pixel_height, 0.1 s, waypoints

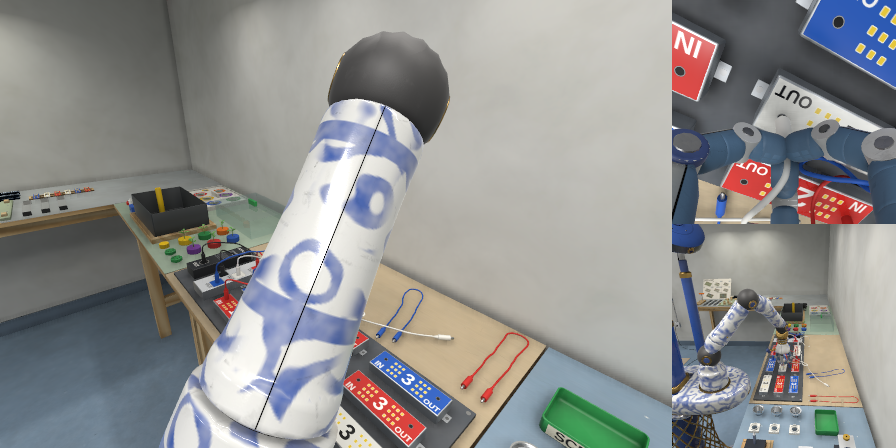R -6 469 526, -1 100 0, -63 0 78, 1, tips 0 -6 133, 7 4 134, -9 6 133. Base. Camera 538, 1 37 93, 100 -1 0

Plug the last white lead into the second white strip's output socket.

R329344058500500500499t500511492i485491487m513492489 B500501500
